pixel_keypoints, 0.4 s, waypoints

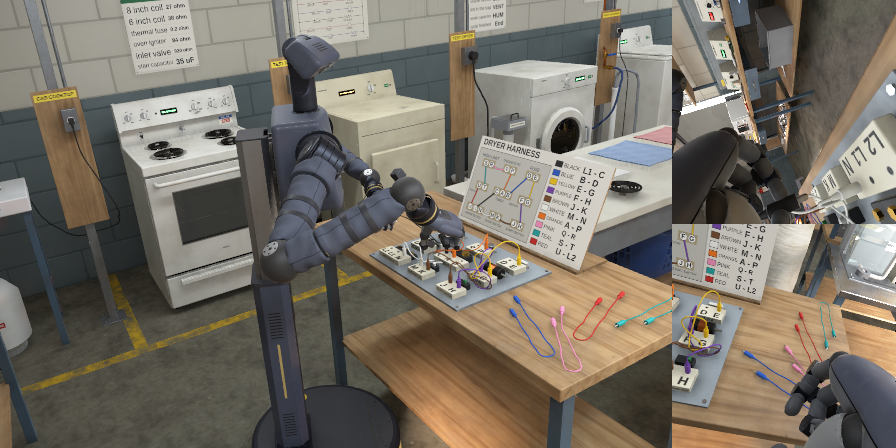R 244 54 1375, -1 74 67, 96 -18 21, 14, tips 17 27 106, 17 67 108, 7 44 74, -10 41 66, -22 39 60. L 189 10 1926, 72 60 -34, 64 -39 66, 0, tips 14 -36 105, 19 -57 108, 7 -46 62, -10 -43 56, -22 -42 50. Base. Camera 865, -8 -92 -38

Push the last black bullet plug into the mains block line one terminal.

R608475500t500500500i500500500m500500499r500500499l500500500 L525446494550485506548487509t502493497i501507496m500500500r500500500l500500500 B500500500
